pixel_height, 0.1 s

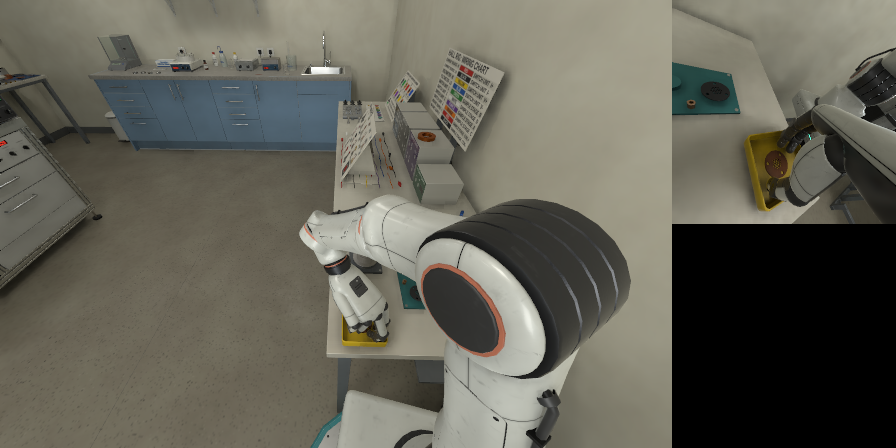R 75 652 319, 0 100 1, 69 1 -73, 58, tips 21 26 177, 34 105 178, 9 106 178, -13 60 80, -32 59 72. Camera 682, 0 68 73, 100 0 0

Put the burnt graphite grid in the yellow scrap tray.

R362315047500500500501t500500500i500501500m500500500r499500502l501500501
